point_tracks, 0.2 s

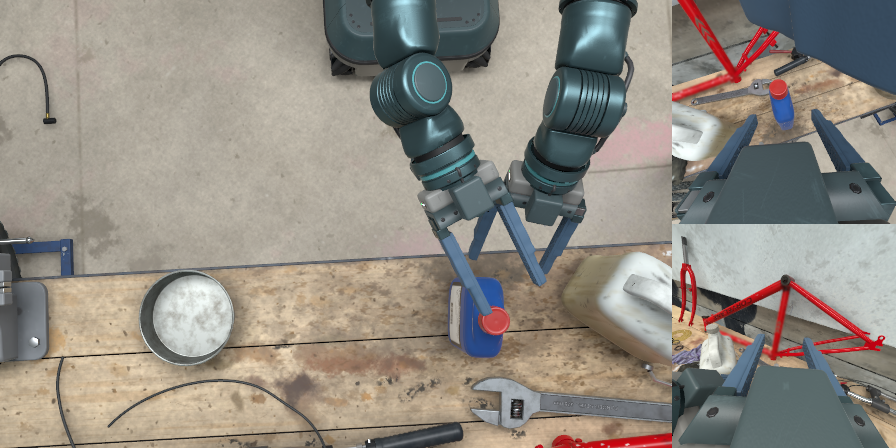R 188 70 728, 47 87 17, -88 48 -4, 56. L 223 41 854, -13 70 71, -98 -20 2, 80. Camera 1135, 0 -8 -100
0: (459.5, 191.0, 0.708)
1: (538.1, 270.7, 0.729)
2: (477.4, 304.6, 0.727)
10: (542.0, 186.2, 0.770)
11: (471.0, 247.7, 0.855)
12: (548.2, 263.1, 0.854)

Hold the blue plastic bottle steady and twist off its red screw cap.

0: (455.6, 193.8, 0.734)
1: (532.3, 271.0, 0.753)
2: (473.6, 303.8, 0.751)
10: (536.1, 187.6, 0.797)
11: (467.8, 248.4, 0.880)
12: (542.8, 263.4, 0.879)
